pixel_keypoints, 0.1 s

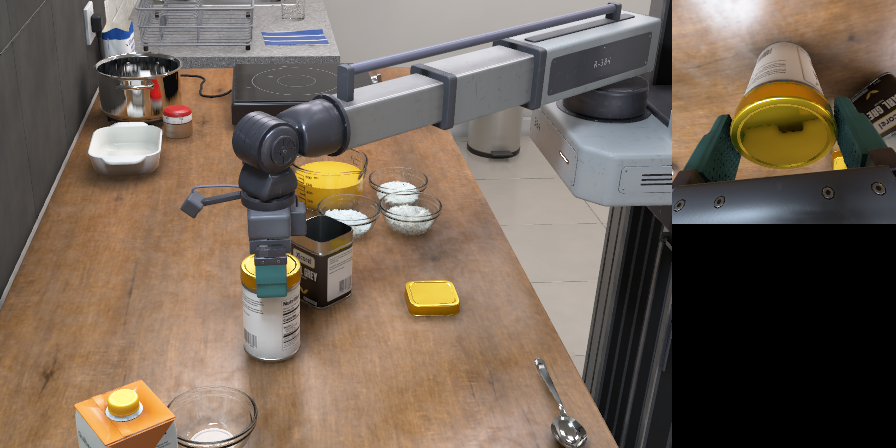R -87 62 1255, 0 90 45, -8 -44 89, 83. Camera 738, 2 -90 -44

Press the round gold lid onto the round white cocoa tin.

R432444500436592504435541496
